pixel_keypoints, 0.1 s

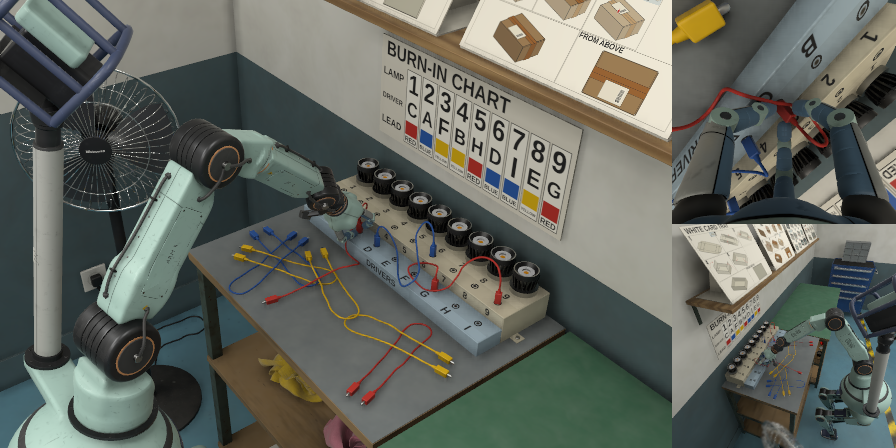R 51 4 1907, 34 32 89, 46 -88 14, 21, tips 0 -18 147, 16 10 147, -16 10 147. Base. Camera 1161, 0 -82 -57

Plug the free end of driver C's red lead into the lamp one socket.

R502470495515506496522488495t500499500i500499500m501499500 B500500500
